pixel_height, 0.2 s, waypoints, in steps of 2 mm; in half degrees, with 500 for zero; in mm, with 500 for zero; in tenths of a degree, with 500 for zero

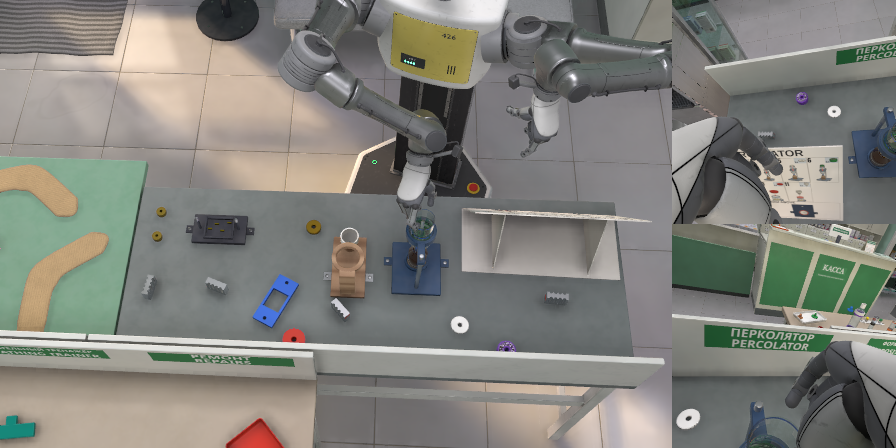R 179 1718 894, 27 95 -17, -54 1 -84, 35, tips 14 15 126, 17 86 127, 7 47 80, -11 43 71. L 388 1531 1012, -33 88 35, -36 -45 82, 64, tips 9 6 134, 17 -103 136, 7 -47 80, -10 -43 71. Base. Camera 2812, -2 89 45, 100 2 0

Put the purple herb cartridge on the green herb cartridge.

R421211553500500500499t500501499i500500500m500500499r500500499 L515151624491490498489t502493500i500510498m500500500r500500500 B500500499
